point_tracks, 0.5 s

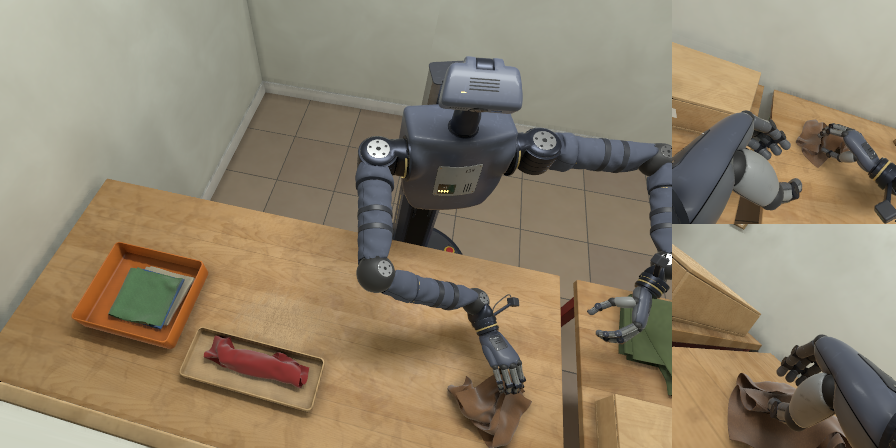R 456 413 1106, 22 93 30, 22 25 -94, 30, tips 15 25 124, 21 69 125, 4 70 125, -12 70 122, -28 72 109. L 663 249 1072, -83 33 44, -6 -84 53, 40, tips 15 -19 124, 21 -74 125, 4 -74 125, -12 -75 121, -27 -77 110. Base. Camera 1219, -1 -53 -85
0: (505.1, 342.2, 1.070)
1: (503.8, 375.4, 1.129)
2: (515.4, 386.9, 1.082)
3: (0.015, 0.025, 0.124)
4: (0.021, 0.069, 0.125)
5: (0.004, 0.070, 0.125)
6: (-0.012, 0.070, 0.122)
7: (-0.028, 0.072, 0.109)
10: (651.9, 309.7, 1.019)
11: (592.3, 310.0, 1.088)
12: (601.4, 332.8, 1.056)
13: (0.015, -0.019, 0.124)
14: (0.021, -0.074, 0.125)
15: (0.004, -0.074, 0.125)
16: (-0.012, -0.075, 0.121)
17: (-0.027, -0.077, 0.110)
base: (0.000, 0.000, 0.000)

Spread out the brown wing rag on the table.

0: (503.0, 345.3, 1.068)
1: (502.9, 377.9, 1.128)
2: (515.2, 389.1, 1.082)
4: (0.021, 0.070, 0.125)
6: (-0.013, 0.070, 0.122)
10: (651.9, 309.7, 1.019)
11: (592.4, 310.0, 1.088)
12: (601.4, 332.7, 1.056)
13: (0.015, -0.020, 0.124)
14: (0.021, -0.073, 0.125)
